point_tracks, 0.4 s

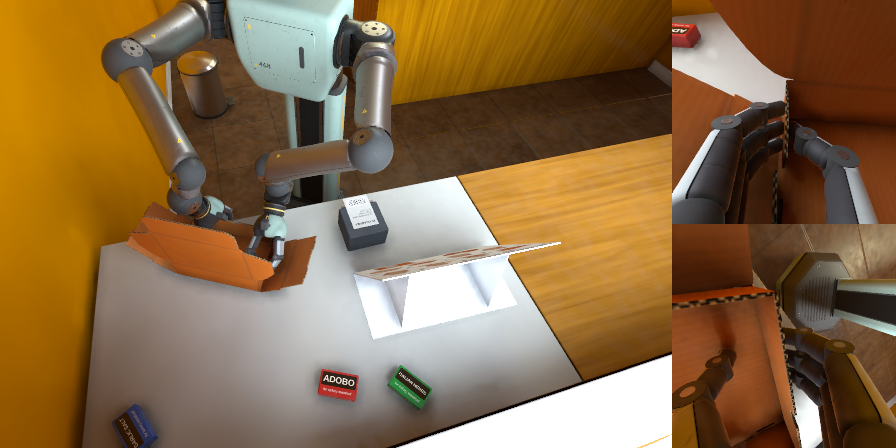R -338 -3 1069, 7 24 97, 27 -94 22, 42, tips 0 -61 145, 23 0 141, 0 -2 141, -23 -1 142. L -199 119 979, -18 98 -5, -98 -18 9, 0, tips 0 9 144, 23 -6 146, 0 -5 146, -23 -5 146. Base. Camera 1713, 4 -57 -82
0: (203.8, 210.7, 0.953)
1: (217.2, 231.8, 1.062)
2: (224.2, 212.1, 1.076)
3: (0.000, -0.061, 0.145)
4: (0.023, 0.000, 0.141)
5: (0.000, -0.002, 0.141)
6: (-0.023, -0.001, 0.142)
10: (270.2, 223.4, 0.985)
11: (258.1, 266.1, 0.980)
12: (265.2, 267.5, 0.978)
13: (0.000, 0.009, 0.144)
14: (0.023, -0.006, 0.146)
15: (0.000, -0.005, 0.146)
16: (-0.023, -0.005, 0.146)
base: (0.000, 0.000, 0.000)

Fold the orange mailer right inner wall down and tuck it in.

0: (204.0, 212.5, 0.957)
1: (217.8, 232.6, 1.067)
2: (224.6, 212.6, 1.080)
4: (0.023, 0.000, 0.142)
5: (0.000, 0.000, 0.141)
6: (-0.023, 0.000, 0.142)
10: (270.5, 223.9, 0.990)
11: (258.3, 266.4, 0.983)
12: (265.4, 267.8, 0.981)
13: (0.000, -0.018, 0.127)
14: (0.023, 0.008, 0.139)
15: (0.000, 0.011, 0.139)
16: (-0.023, 0.012, 0.138)
